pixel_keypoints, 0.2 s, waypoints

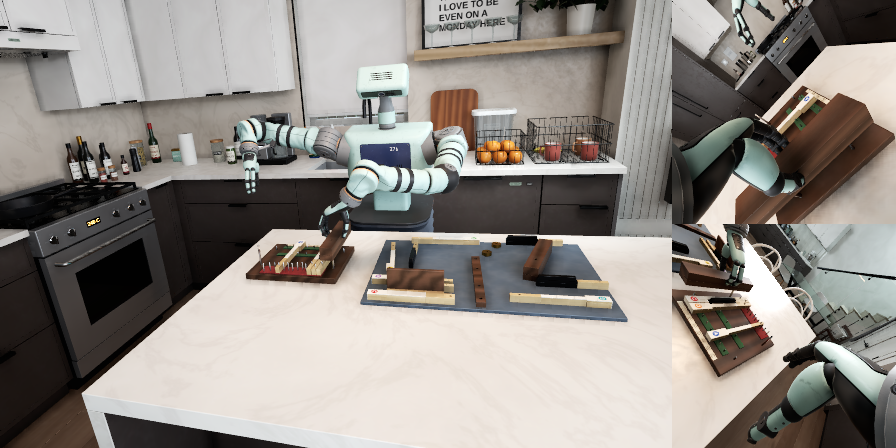R -274 -124 1436, 8 94 33, -3 33 -94, 81, tips 13 -10 103, 20 89 104, 5 90 105. L 0 30 1247, 6 94 34, 96 3 -26, 31, tips 12 -17 104, 20 -61 105, 5 -61 105. Base. Camera 1450, -8 -94 -33

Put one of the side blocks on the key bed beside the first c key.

R413391500t500500499i500500500m500500500 L496456500505515502494514499t501485497i499509498m500506497 B500500500
